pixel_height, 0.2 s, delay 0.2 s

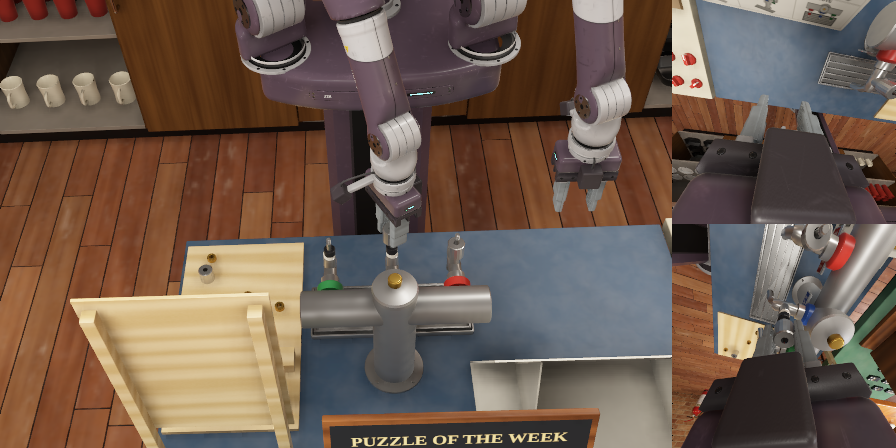R 43 1034 851, -1 100 1, 50 1 -87, 28. L 349 1009 883, 0 100 1, -100 0 1, 44. Base. Camera 1326, -4 76 64, 100 5 0

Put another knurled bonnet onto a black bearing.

R391233282500500500472 L574200317 B500500500
